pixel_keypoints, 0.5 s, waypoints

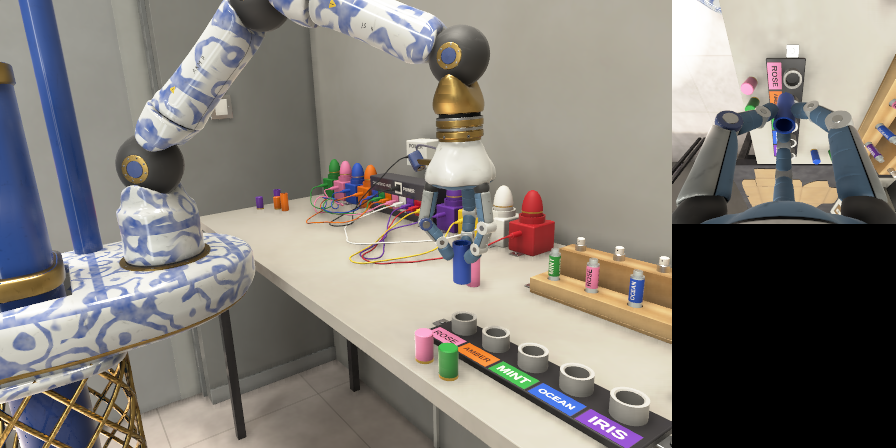R 172 34 663, 7 97 25, 100 -7 -2, 19, tips 0 -16 147, 15 9 147, -16 9 148. Base. Camera 360, -7 -96 -26

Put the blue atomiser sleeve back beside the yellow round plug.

R604376771599477760612476761t500509496i482493490m519492490 B500500500
